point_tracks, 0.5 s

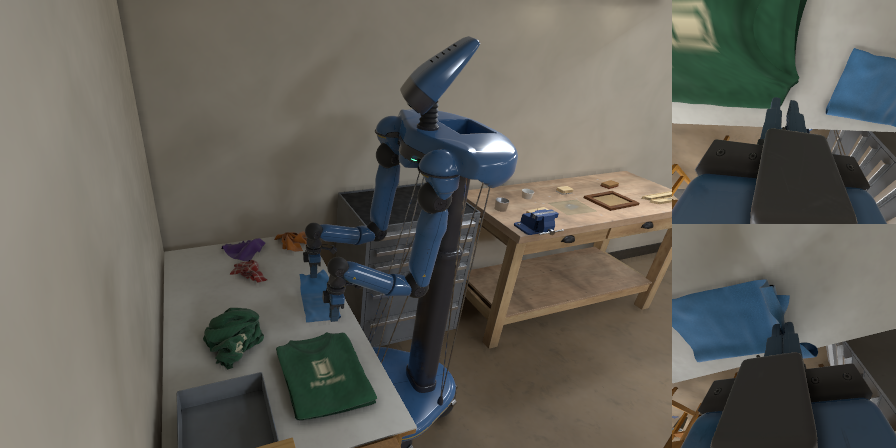R -101 227 1938, -3 88 48, -19 -48 86, 5. L -9 350 1630, -7 88 47, -19 -47 86, 12. Base. Camera 1206, 3 -88 -48
0: (312.7, 250.9, 1.880)
1: (313.0, 275.1, 1.927)
2: (312.2, 271.9, 1.949)
10: (334.9, 289.9, 1.574)
11: (332.0, 312.8, 1.644)
12: (333.5, 318.3, 1.617)
base: (0.000, 0.000, 0.000)

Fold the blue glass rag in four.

0: (315.1, 253.5, 1.818)
1: (315.0, 278.1, 1.867)
2: (314.3, 275.4, 1.884)
